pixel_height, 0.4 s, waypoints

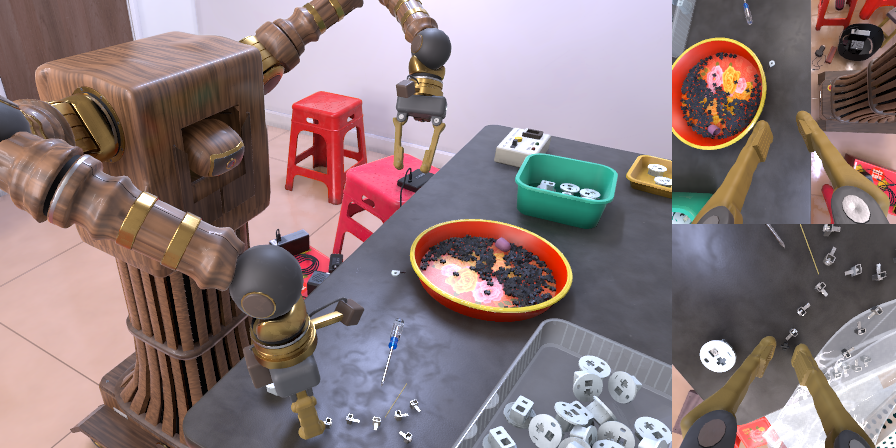R -32 532 433, 16 98 6, 30 0 -95, 22. L 142 424 901, -15 85 -50, -95 0 30, 32. Camera 557, 0 53 85, 100 -1 0

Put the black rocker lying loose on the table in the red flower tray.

R306418014500500500501 L411162133500500501500
